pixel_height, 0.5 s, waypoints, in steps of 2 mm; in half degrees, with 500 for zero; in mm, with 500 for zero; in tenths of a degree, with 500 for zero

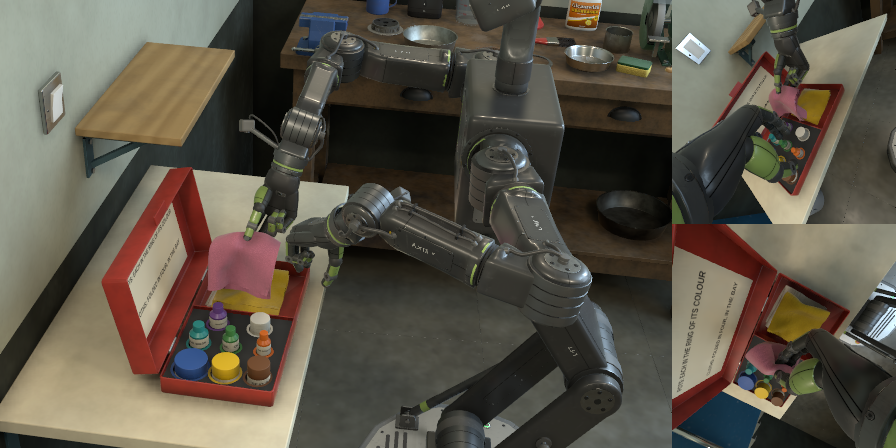R -115 944 1444, -39 47 -79, 2 87 50, 1, tips 16 41 123, 23 57 125, 6 56 124, -10 43 56, -22 41 51. L 7 911 1294, -7 100 6, 71 10 -70, 40, tips 15 -19 124, 23 -74 125, 6 -75 125, -10 -40 66, -21 -39 60. Base. Camera 1965, 3 53 85, 100 -5 0

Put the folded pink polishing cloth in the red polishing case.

R249254490501500500499t501513495i499492497m500494498r500500500l501499501 L314270527500500500501t500500500i500501500m500500501r500500500l500500500 B500500500
